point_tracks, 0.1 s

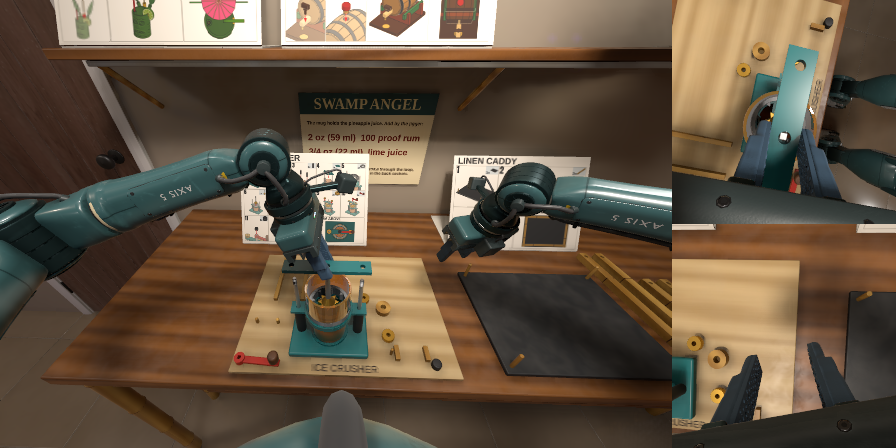R 256 64 520, -9 55 83, 97 -13 19, 44. L -18 73 421, 34 76 56, -3 60 -80, 26. Base. Camera 550, 0 -80 -61
0: (486.3, 222.2, 0.420)
1: (439.4, 255.0, 0.514)
2: (465.4, 250.4, 0.526)
10: (294.9, 210.9, 0.354)
11: (323.7, 274.4, 0.403)
12: (325.4, 255.1, 0.439)
base: (0.000, 0.000, 0.000)

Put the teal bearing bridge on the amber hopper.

10: (294.9, 212.4, 0.355)
11: (324.0, 270.0, 0.414)
12: (324.9, 261.0, 0.431)
